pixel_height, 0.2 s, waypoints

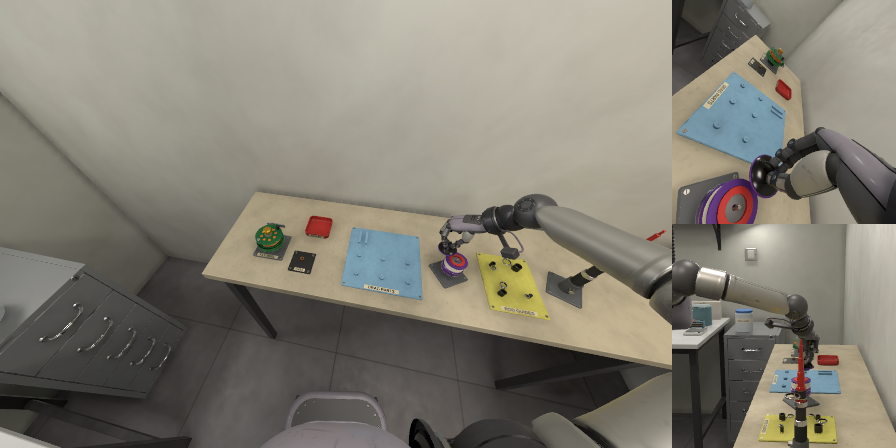R 311 497 363, -1 100 1, -81 -1 59, 3, tips 12 30 104, 20 46 105, 5 46 105, -8 36 47. Base. Camera 621, 0 75 66, 100 0 0

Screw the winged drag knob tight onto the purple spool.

R460247128500478500497t501510496i499495498m500495498r500500500 B500500500
